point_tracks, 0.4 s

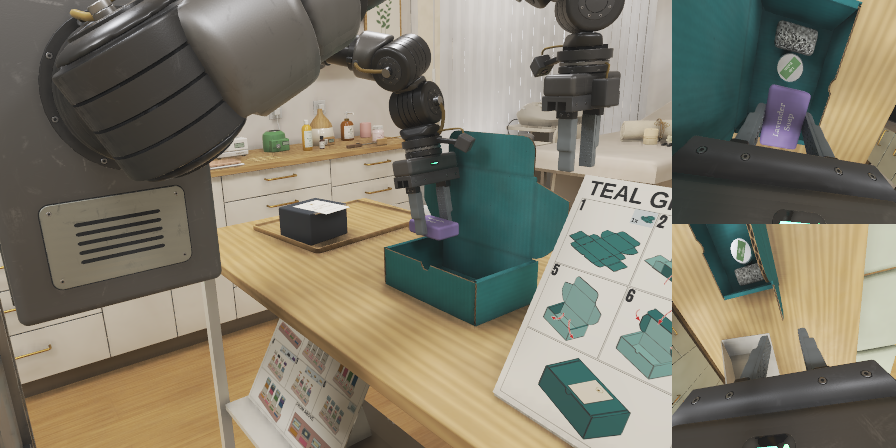R 345 -91 767, 5 96 28, 83 -20 52, 39. L 172 1 941, 16 98 10, -83 19 -52, 49. Base. Camera 1271, -5 -96 -28
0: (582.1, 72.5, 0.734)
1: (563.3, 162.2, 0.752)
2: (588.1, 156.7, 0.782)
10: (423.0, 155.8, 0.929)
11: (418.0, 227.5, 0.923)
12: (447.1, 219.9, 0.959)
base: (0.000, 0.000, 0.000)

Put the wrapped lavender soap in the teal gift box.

0: (582.3, 72.4, 0.733)
1: (563.5, 162.2, 0.751)
2: (588.3, 156.6, 0.782)
10: (423.2, 187.3, 0.945)
11: (420.4, 257.3, 0.942)
12: (445.0, 250.0, 0.973)
base: (0.000, 0.000, -0.001)
